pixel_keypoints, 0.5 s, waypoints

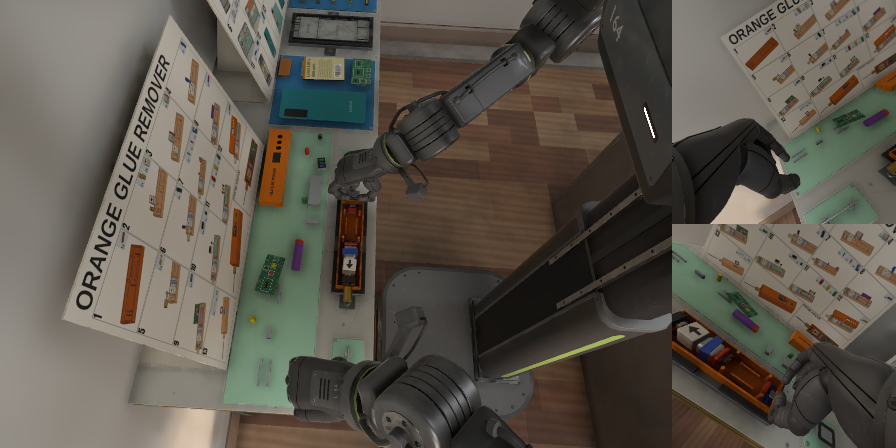R 29 -43 758, -3 51 86, -99 -10 3, 5, tips 15 26 90, 15 50 91, 5 37 61, -9 34 54, -18 33 49. L -22 181 535, -1 25 97, 100 7 0, 9, tips 12 -24 105, 13 -55 105, 6 -36 62, -8 -34 55, -18 -32 50. Base. Camera 687, 2 -45 -89

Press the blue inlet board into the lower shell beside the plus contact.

R523389491522461488511459487t500501501i500502501m500500501r500500502l500500501 L479728500495717500468714500t500500500i500501500m500500500r500500499l500500500 B500500500
